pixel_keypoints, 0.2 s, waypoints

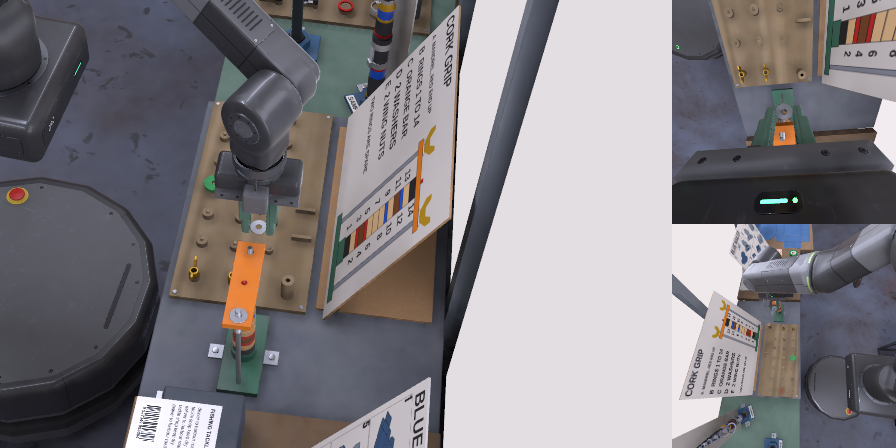R -107 -1 1515, -6 61 79, 99 12 -1, 23. Base. Camera 1402, 7 -61 -79

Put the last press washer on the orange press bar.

R417415470402498472430504472 B500500500
